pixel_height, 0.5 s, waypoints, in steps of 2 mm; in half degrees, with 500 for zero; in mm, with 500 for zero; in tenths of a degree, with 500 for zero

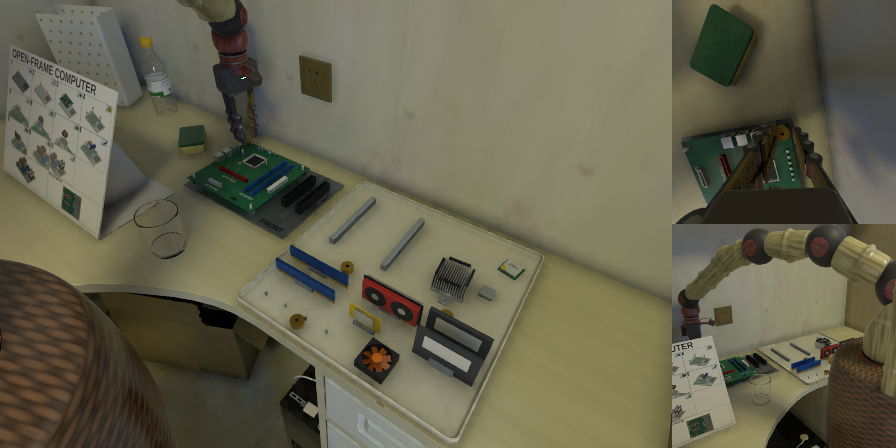R -231 543 930, 0 100 0, 71 0 71, 28. Base. Camera 1379, 0 68 73, 100 0 0

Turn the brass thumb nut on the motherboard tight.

R246134415500500500491 B500500500
